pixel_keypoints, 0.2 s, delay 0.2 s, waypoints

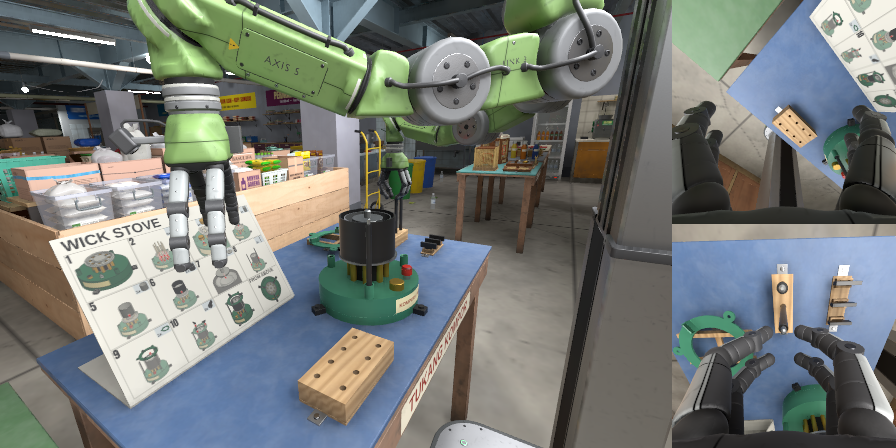R 208 -104 1183, 4 96 27, 83 12 -54, 23, tips 18 -19 147, 18 20 146, -18 20 146, -18 -19 146. L -156 17 421, 4 96 28, -20 -27 94, 126, tips 18 83 141, 18 -82 142, -18 -82 142, -18 83 142. Base. Camera 1186, -4 -96 -28

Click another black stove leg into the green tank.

R557413504550463507563465502t500499499i500500500m500499500r500501500 L363373501384497499366550498t500500500i500499500m500500500r500500500 B500500500
